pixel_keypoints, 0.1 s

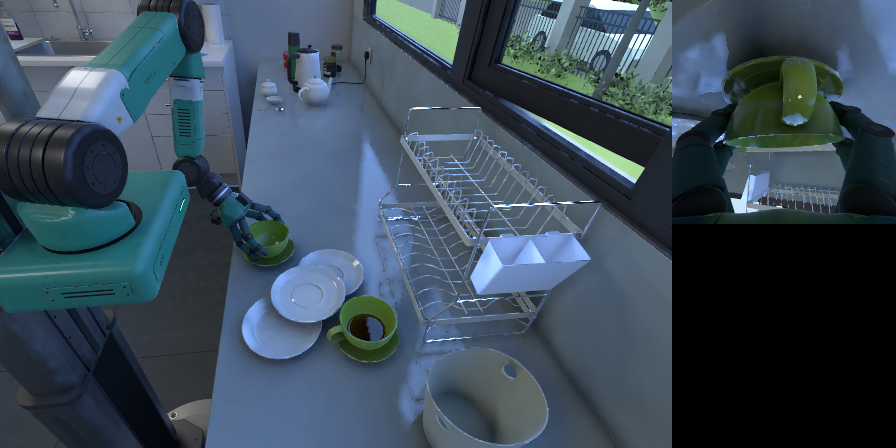R -180 39 923, 66 68 32, 22 -59 78, 93, tips 19 -55 148, 18 54 147, -18 60 147, -18 -59 146. Camera 648, 4 -79 -61

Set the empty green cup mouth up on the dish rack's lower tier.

R396469493424534500438499488t500511501i500473499m500469500r500530501
